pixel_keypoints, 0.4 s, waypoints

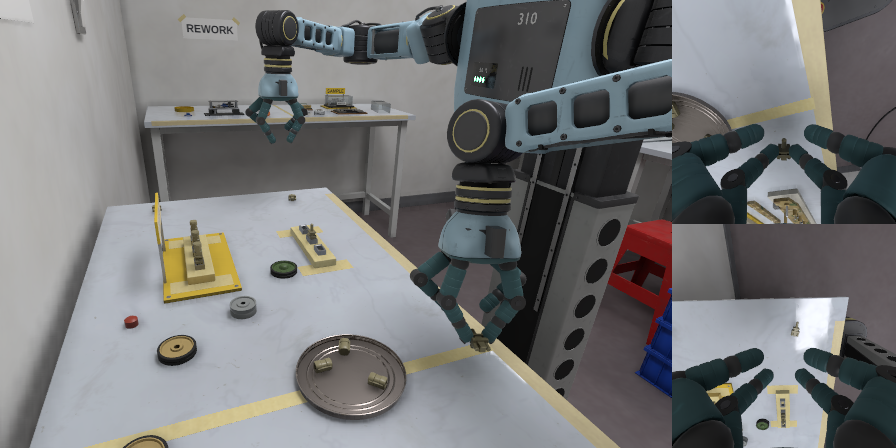R -129 -201 930, -4 92 39, 94 -11 34, 34, tips 19 -25 110, 19 25 110, -19 20 131, -19 -20 131. L 160 118 484, -3 99 16, 100 2 7, 34, tips 19 25 110, 19 -25 109, -19 -13 132, -19 13 132. Base. Camera 343, 4 -92 -40

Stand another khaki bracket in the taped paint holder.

R442284501432367502452366500t500500500i500500500m500501500r500500500 L588407572576551573541540522t500500500i500500500m500509496r500491496 B500500500
